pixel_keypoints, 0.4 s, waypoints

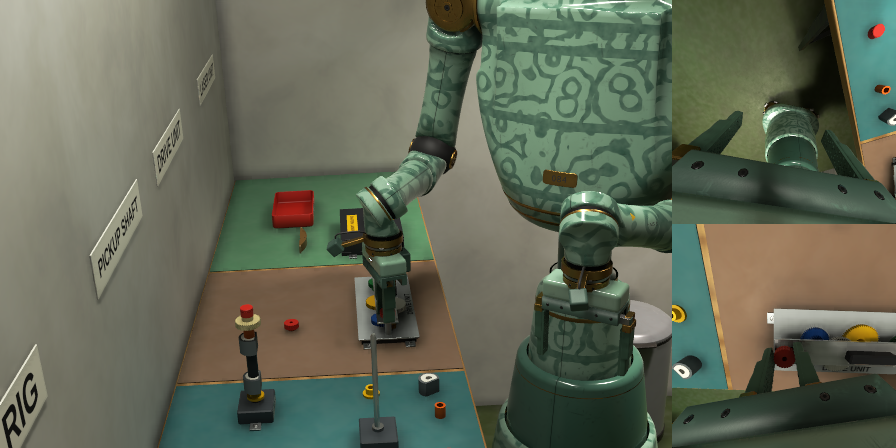R 89 157 1588, 5 93 37, -27 -34 90, 27. L 360 192 1291, 6 92 38, -82 -17 54, 110. Base. Camera 808, -6 -92 -38

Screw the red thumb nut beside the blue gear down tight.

R547537501547632509552624493 L747584500 B500500500
